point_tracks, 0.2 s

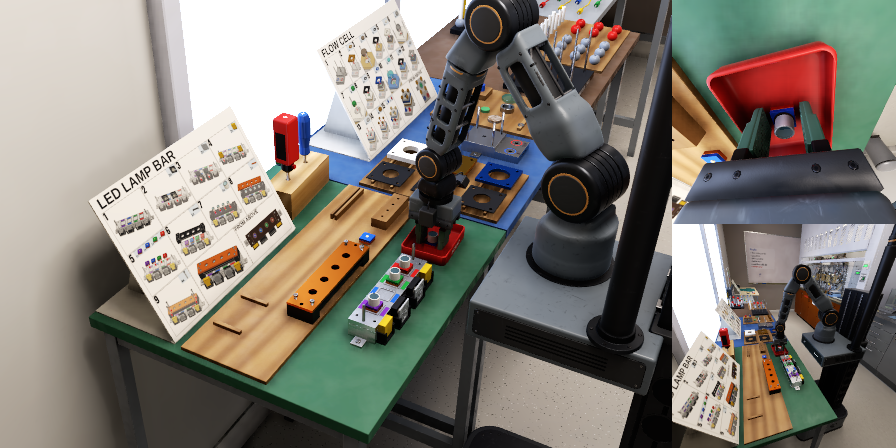R 204 29 1747, 0 83 56, 87 27 -40, 38. Base. Camera 1029, 0 -83 -56
0: (435.4, 188.6, 1.680)
1: (419.1, 233.1, 1.759)
2: (444.3, 240.7, 1.736)
base: (0.000, 0.000, 0.000)

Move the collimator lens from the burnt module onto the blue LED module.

0: (435.6, 187.0, 1.678)
1: (419.2, 231.5, 1.757)
2: (444.4, 239.2, 1.734)
